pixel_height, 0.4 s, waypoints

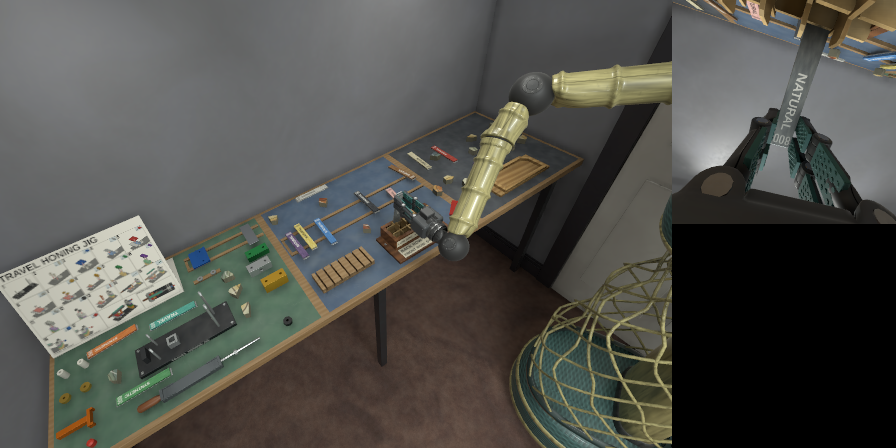R 136 769 848, -53 -8 84, -85 0 -53, 24. Base. Camera 954, -8 71 70, 99 11 0

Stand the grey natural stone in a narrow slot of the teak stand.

R401202176498500499490 B500500500
